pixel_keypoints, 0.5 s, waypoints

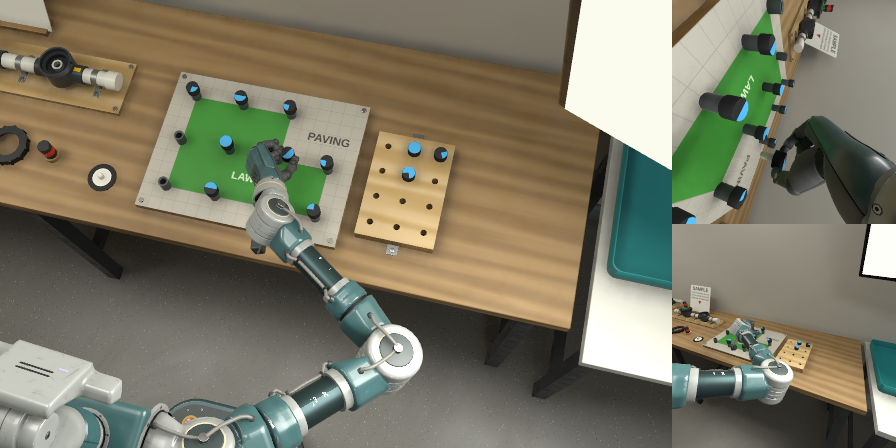R -101 -139 1520, 53 -44 72, -79 -55 25, 12, tips 15 27 124, 15 65 125, 6 45 63, -10 42 56, -22 42 51. Base. Camera 1489, -6 -33 -94

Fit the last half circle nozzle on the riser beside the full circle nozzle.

R334401520361359526351356523t501513496i502486496m500499501r500500500l501499501 B500500500
